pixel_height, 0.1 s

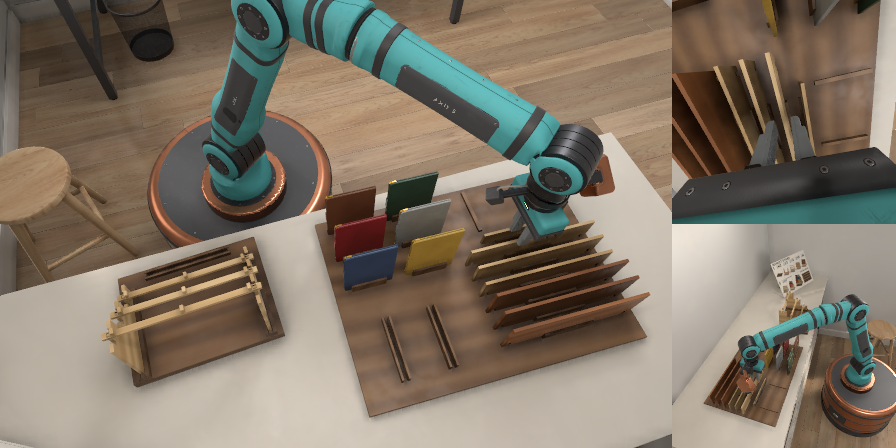R 336 830 462, 0 100 0, -26 0 96, 20. Base. Camera 930, -1 86 50, 100 1 0

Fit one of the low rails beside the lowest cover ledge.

R519233098500500500500 B500500500
